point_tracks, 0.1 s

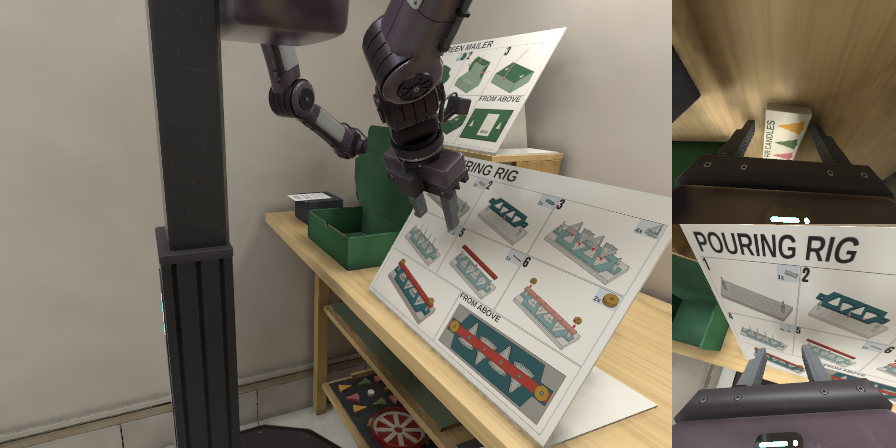R 157 -15 664, 33 68 65, 66 33 -68, 50. L 129 -15 1268, 11 99 -4, 94 -9 32, 82. Base. Camera 357, 3 -96 -28
0: (419.7, 152.8, 0.586)
1: (417.4, 206.7, 0.688)
2: (454.0, 220.6, 0.641)
10: (373.6, 178.2, 1.274)
11: (393.5, 216.4, 1.285)
12: (362.4, 219.4, 1.252)
base: (0.000, 0.000, 0.000)

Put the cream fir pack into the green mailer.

10: (373.5, 178.2, 1.274)
11: (388.0, 216.9, 1.279)
12: (368.2, 218.8, 1.258)
